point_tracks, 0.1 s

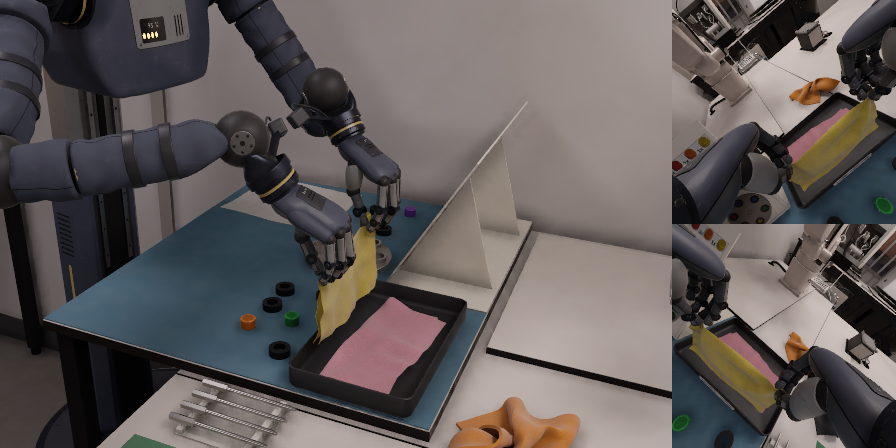R -17 62 1072, 0 86 51, 98 11 -18, 0, tips 15 41 122, 21 54 124, 4 56 124, -13 52 121, -27 54 109. L 50 -3 1219, -6 94 35, -84 -24 49, 0, tips 15 -43 122, 21 -57 125, 4 -56 124, -13 -52 122, -28 -54 109. Base. Camera 670, 2 -91 -41
0: (322.5, 191.8, 1.010)
1: (316.1, 265.8, 1.073)
2: (329.9, 267.5, 1.070)
3: (0.015, 0.041, 0.122)
4: (0.021, 0.054, 0.124)
5: (0.004, 0.056, 0.124)
6: (-0.013, 0.052, 0.121)
7: (-0.027, 0.054, 0.109)
10: (372.1, 148.8, 1.177)
11: (360.9, 219.7, 1.224)
12: (371.6, 222.7, 1.214)
13: (0.015, -0.043, 0.122)
14: (0.021, -0.057, 0.125)
15: (0.004, -0.056, 0.124)
16: (-0.013, -0.052, 0.122)
17: (-0.028, -0.054, 0.109)
base: (0.000, 0.000, 0.000)

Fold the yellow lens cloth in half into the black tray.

0: (321.0, 190.3, 1.011)
1: (314.9, 264.4, 1.074)
2: (328.7, 266.0, 1.070)
3: (0.016, 0.045, 0.121)
4: (0.021, 0.049, 0.123)
5: (0.004, 0.055, 0.124)
10: (370.8, 147.7, 1.178)
11: (359.9, 218.7, 1.224)
12: (370.5, 221.6, 1.214)
13: (0.016, -0.048, 0.121)
14: (0.020, -0.052, 0.123)
15: (0.004, -0.055, 0.124)
17: (-0.028, -0.055, 0.109)
